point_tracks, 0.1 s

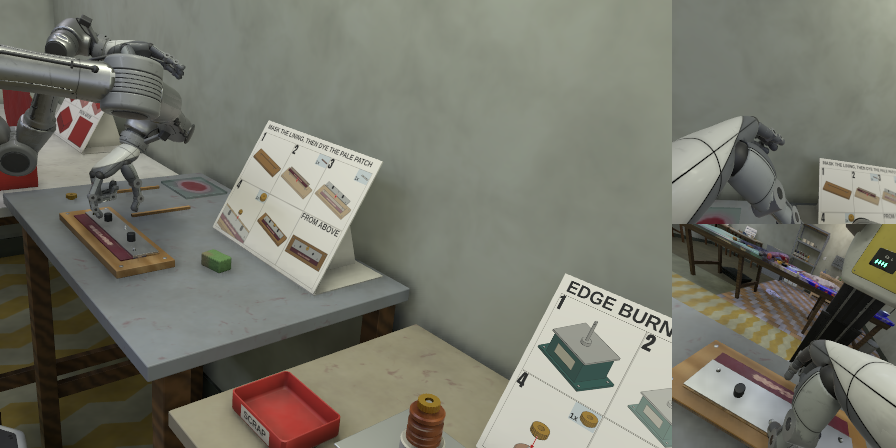R -489 -31 1381, 6 97 22, -77 19 -61, 42, tips 12 11 130, 16 91 132, 7 47 80, -11 44 71. L -438 -369 1533, 67 72 -18, -65 44 -62, 104, tips 9 10 133, 25 -112 135, 7 -113 135, -11 -113 131. Camera 558, 9 -94 -34
0: (108.9, 155.7, 1.354)
1: (130.0, 206.9, 1.400)
2: (102.6, 211.7, 1.361)
3: (0.012, 0.011, 0.130)
4: (0.016, 0.091, 0.132)
5: (0.007, 0.047, 0.080)
6: (-0.011, 0.044, 0.071)
10: (129.3, 42.3, 1.555)
11: (137.6, 82.0, 1.495)
12: (178.7, 67.4, 1.572)
13: (0.009, 0.010, 0.133)
14: (0.025, -0.112, 0.135)
15: (0.007, -0.113, 0.135)
16: (-0.011, -0.113, 0.131)

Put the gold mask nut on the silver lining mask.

0: (108.9, 152.5, 1.353)
1: (130.0, 203.8, 1.398)
2: (102.4, 208.5, 1.359)
3: (0.013, 0.010, 0.130)
5: (0.007, 0.047, 0.079)
6: (-0.011, 0.043, 0.070)
10: (129.5, 42.4, 1.555)
11: (137.7, 82.1, 1.495)
12: (178.8, 67.5, 1.572)
